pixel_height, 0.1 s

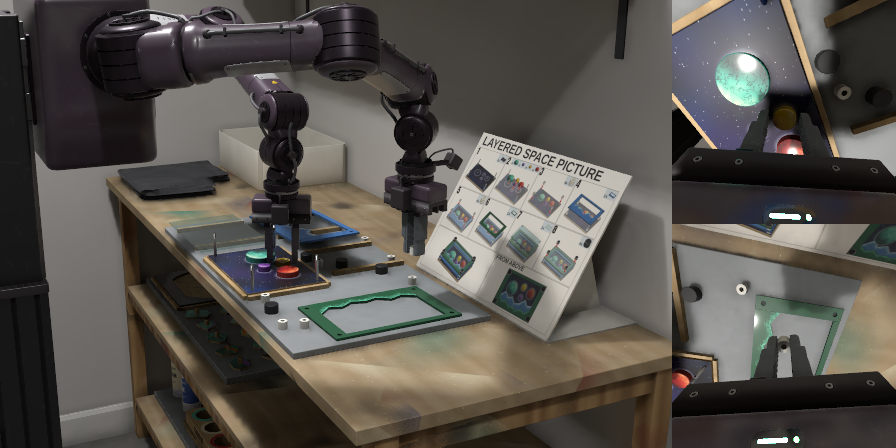R 137 496 1535, 0 100 0, 65 0 -76, 14. L -105 565 1691, -1 100 1, 100 1 -4, 37. Base. Camera 609, 0 28 96, 100 0 0

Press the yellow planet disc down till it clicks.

R396244112500502501486 L281251054499500500463
